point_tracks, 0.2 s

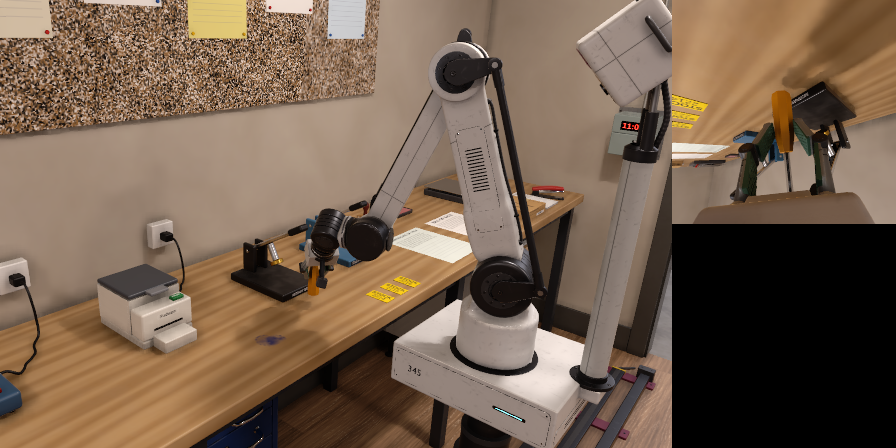R -59 133 1590, -18 49 86, -97 5 -23, 29. Base. Camera 751, 4 -94 -33
0: (320.1, 252.5, 1.487)
1: (322.1, 271.5, 1.595)
2: (304.4, 272.7, 1.584)
base: (0.000, 0.000, 0.000)

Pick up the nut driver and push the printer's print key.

0: (301.1, 246.7, 1.448)
1: (294.7, 266.7, 1.552)
2: (287.4, 267.6, 1.545)
